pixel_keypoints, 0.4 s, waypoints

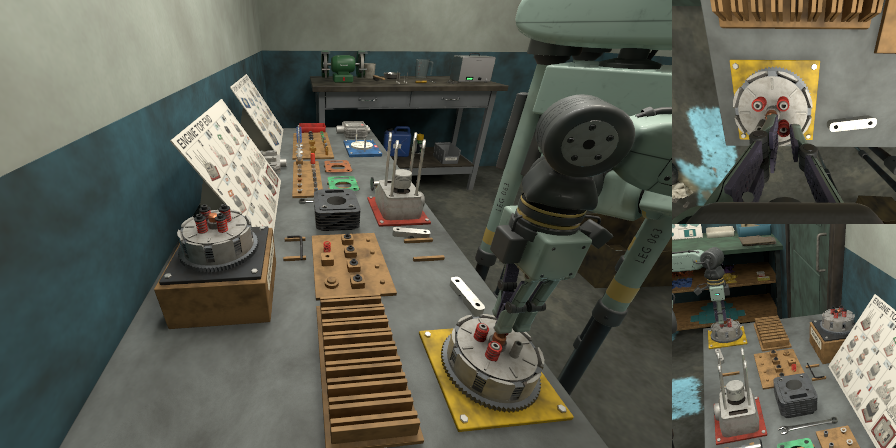R 238 123 442, -1 86 51, -10 -50 86, 15. Base. Camera 431, 1 -86 -51

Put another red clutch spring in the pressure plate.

R699524499681653486661613512 B500500500
